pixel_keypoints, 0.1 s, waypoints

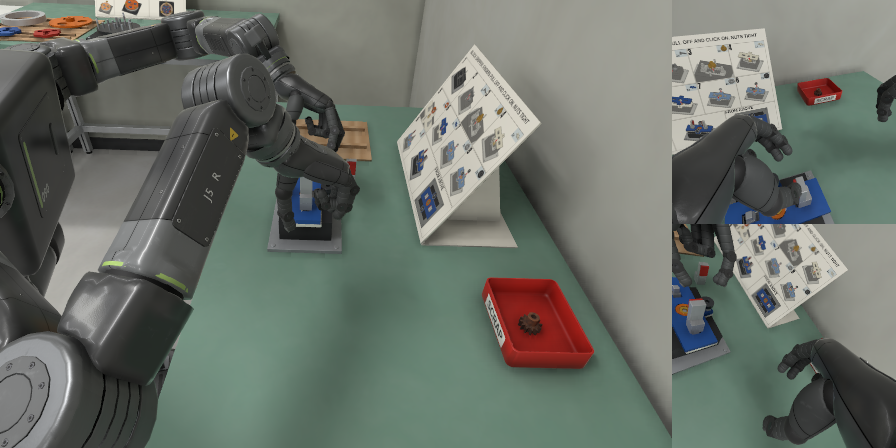R -32 -13 612, -4 78 62, 86 -28 42, 56, tips 15 12 125, 24 82 125, 6 82 125, -10 40 66, -21 39 59. L -41 -131 780, 0 100 7, -100 1 -3, 35, tips 15 -22 124, 23 -72 125, 6 -72 125, -10 -41 66, -22 -39 59. Base. Camera 557, 4 -78 -62

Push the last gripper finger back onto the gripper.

R478369502451497500502472503t500500500i500500500m500500500r500500500l500500500 L490265541473364540505364540t500500500i500500500m501500501r500500501l501500501 B500500500
